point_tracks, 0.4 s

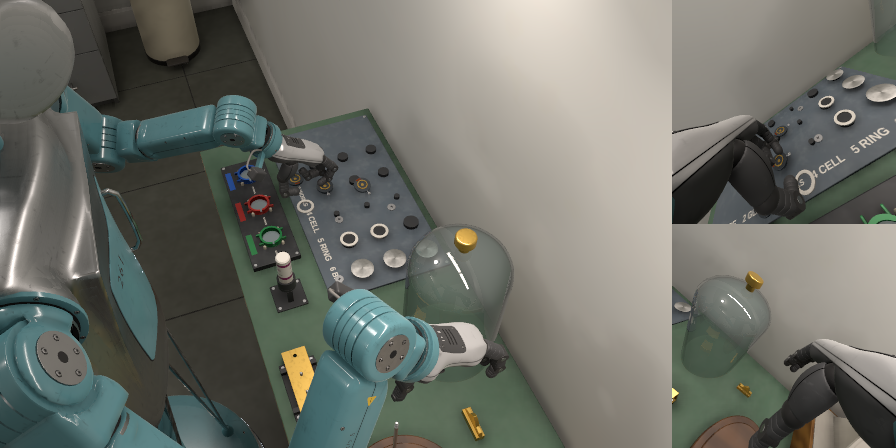R 132 187 792, 4 63 77, 94 -28 18, 96, tips 15 -12 123, 21 106 124, 4 106 125. L -51 -64 1234, 8 68 72, -91 35 -23, 22, tips 16 -21 107, 17 -72 108, 6 -44 74. Base. Camera 955, -4 -63 -77
0: (453.4, 326.6, 0.699)
1: (399.1, 392.0, 0.782)
2: (486.0, 361.6, 0.803)
3: (0.015, -0.012, 0.123)
4: (0.021, 0.106, 0.124)
5: (0.004, 0.106, 0.125)
10: (300.6, 140.5, 1.147)
11: (297.9, 193.3, 1.229)
12: (318.3, 185.8, 1.239)
13: (0.016, -0.021, 0.107)
14: (0.017, -0.072, 0.108)
15: (0.006, -0.044, 0.074)
base: (0.000, 0.000, 0.000)

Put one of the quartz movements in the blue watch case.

0: (453.7, 326.6, 0.699)
1: (399.3, 391.9, 0.782)
2: (486.2, 361.5, 0.803)
10: (320.3, 137.2, 1.177)
11: (313.4, 185.2, 1.266)
12: (333.9, 179.4, 1.273)
14: (0.016, -0.072, 0.108)
15: (0.007, -0.044, 0.074)
